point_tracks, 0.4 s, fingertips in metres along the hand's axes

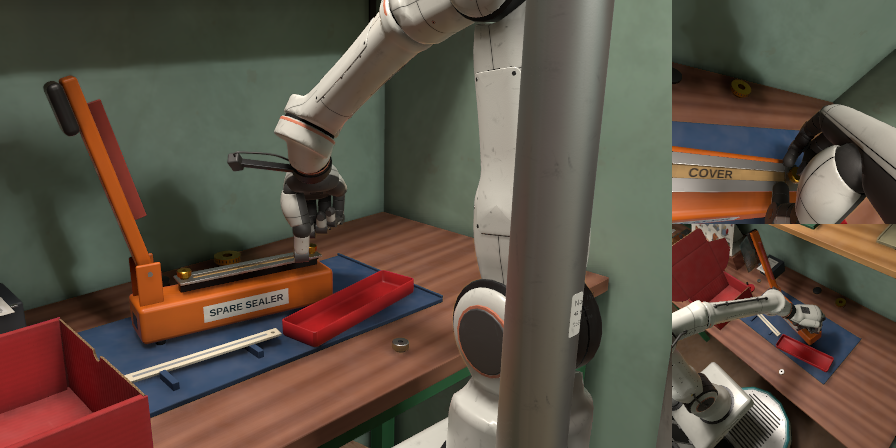R -60 56 1179, 1 94 34, -3 -34 94, 12, tips 24 43 155, 24 91 157, 9 61 105, -14 57 93, -30 55 84. Camera 507, -1 -95 -30
0: (298.8, 189.5, 1.139)
1: (300.7, 258.0, 1.164)
2: (301.1, 251.0, 1.194)
3 thumb: (0.024, 0.043, 0.155)
4 index: (0.024, 0.091, 0.157)
5 middle: (0.009, 0.061, 0.105)
6 ring: (-0.014, 0.057, 0.093)
7 little: (-0.030, 0.055, 0.084)

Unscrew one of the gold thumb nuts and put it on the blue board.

0: (304.9, 186.3, 1.160)
1: (306.4, 253.6, 1.185)
2: (306.7, 247.0, 1.215)
4 index: (0.024, 0.090, 0.156)
5 middle: (0.009, 0.062, 0.105)
